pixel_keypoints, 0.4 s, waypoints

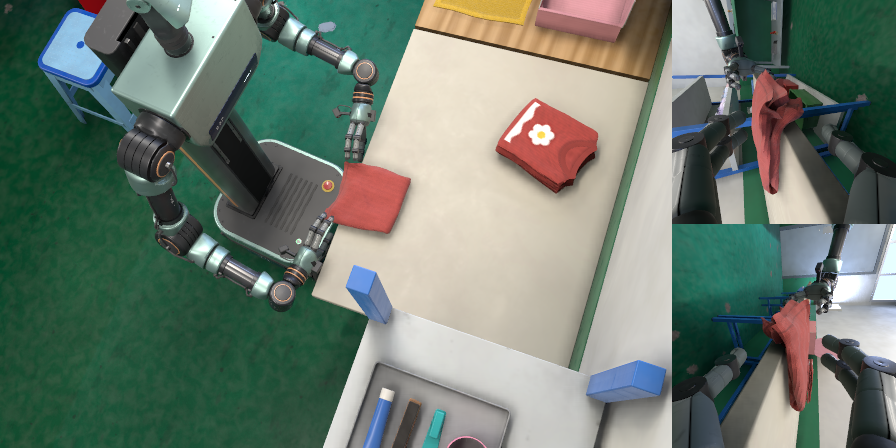R -23 13 1789, 51 -76 40, -7 -50 -86, 83, tips 0 -51 146, 12 49 147, -12 49 147. L 57 -195 1840, -12 99 7, 27 -3 96, 83, tips 0 51 146, 12 -49 147, -12 -49 147. Base. Camera 1695, -16 -29 -94

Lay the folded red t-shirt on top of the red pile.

R478525508501491509498459506t500497500i500503500m500503500 L518363492518428495509425490t500503500i500497500m500497500
